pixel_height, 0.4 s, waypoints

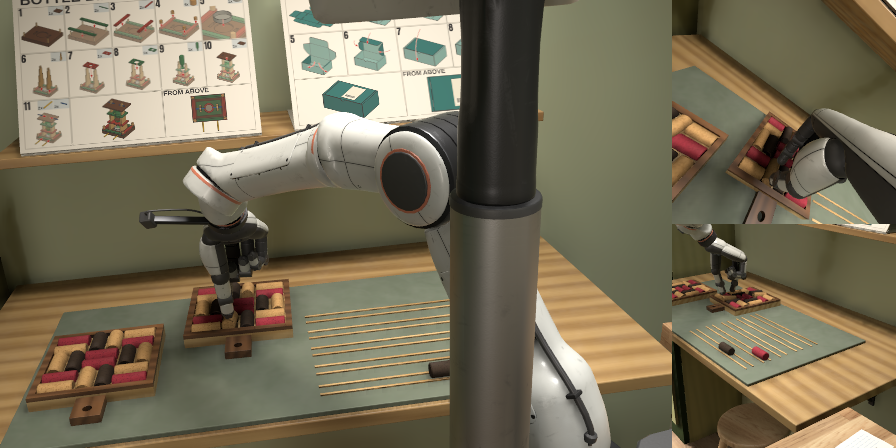R -221 553 1082, 0 100 0, -11 0 99, 7, tips 22 44 179, 23 82 178, 9 62 106, -14 57 94, -30 55 85. Base. Camera 629, -2 36 93, 100 6 0

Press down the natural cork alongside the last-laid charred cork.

R227301073502501500494t499507498i501500500m500500500r500500500l501500500 B500500500
